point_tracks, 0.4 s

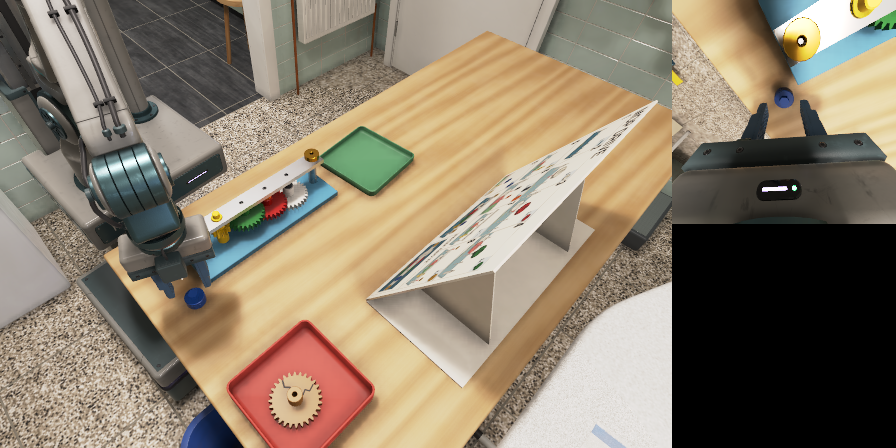R -227 91 644, 0 62 78, 93 -28 22, 44. Base. Camera 617, 1 -63 -78
0: (161.2, 235.4, 0.550)
1: (165.0, 289.1, 0.637)
2: (207.4, 276.1, 0.651)
base: (0.000, 0.000, 0.000)

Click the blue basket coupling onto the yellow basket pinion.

0: (163.8, 239.9, 0.559)
1: (167.2, 292.4, 0.646)
2: (209.0, 279.5, 0.660)
